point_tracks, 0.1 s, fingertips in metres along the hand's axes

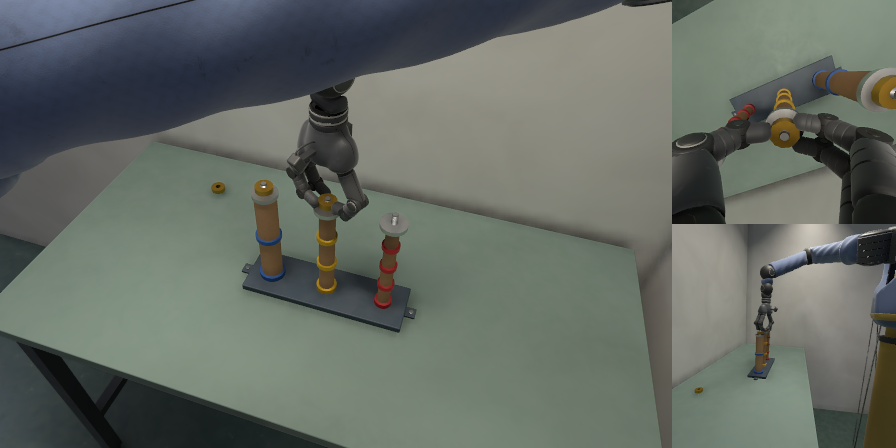R -15 -33 889, -2 70 71, -72 -50 48, 23, tips 0 -25 158, 15 19 160, -15 21 160. Base. Camera 859, 2 -71 -71
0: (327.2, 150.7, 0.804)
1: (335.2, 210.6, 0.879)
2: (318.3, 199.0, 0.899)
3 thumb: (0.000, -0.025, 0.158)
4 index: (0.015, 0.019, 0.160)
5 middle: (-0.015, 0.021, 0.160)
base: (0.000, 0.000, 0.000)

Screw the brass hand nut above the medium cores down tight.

0: (327.4, 151.0, 0.804)
1: (329.3, 210.1, 0.880)
2: (324.0, 199.9, 0.898)
3 thumb: (0.000, -0.019, 0.155)
4 index: (0.015, 0.014, 0.157)
5 middle: (-0.015, 0.015, 0.158)
